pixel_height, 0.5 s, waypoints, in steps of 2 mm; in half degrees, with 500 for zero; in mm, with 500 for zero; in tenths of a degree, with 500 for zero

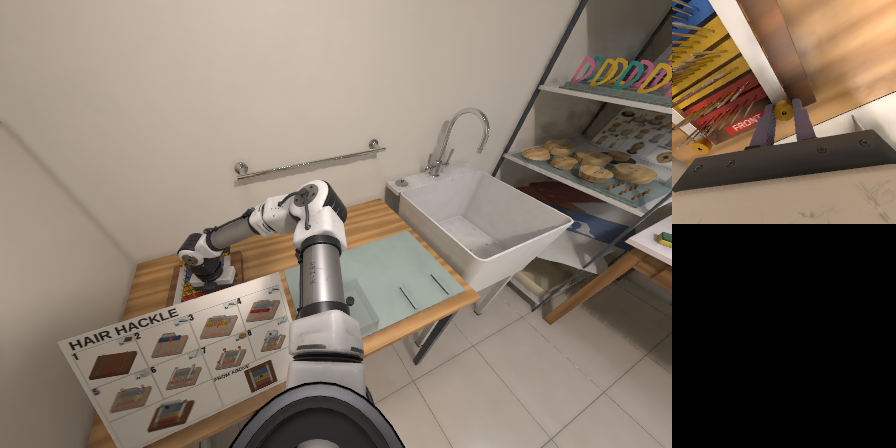R -355 650 387, 0 100 1, 99 0 11, 24. Base. Camera 1474, 0 66 75, 100 0 0

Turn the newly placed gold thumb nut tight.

R225295412499633501476
